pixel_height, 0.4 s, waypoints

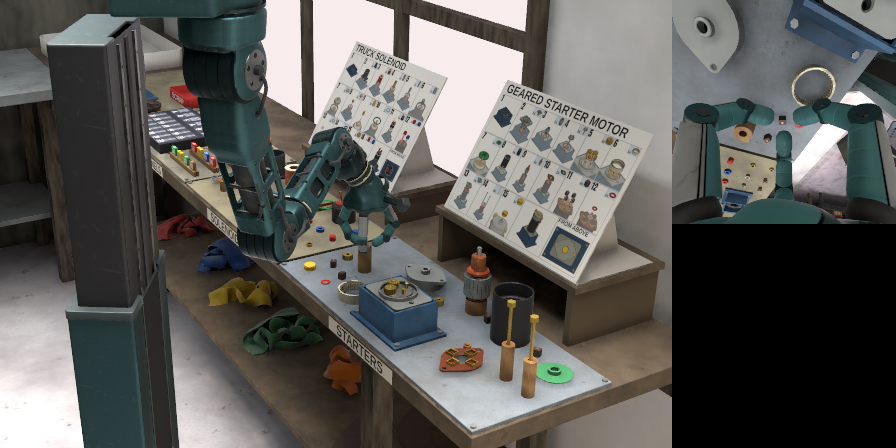R 59 858 1839, 1 100 2, -93 1 -36, 23, tips 0 -20 137, 17 10 136, -17 10 136. Base. Camera 951, 0 40 92, 100 0 0

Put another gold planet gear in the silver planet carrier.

R346239047498492500501t500500500i500500500m500500500 B500500500
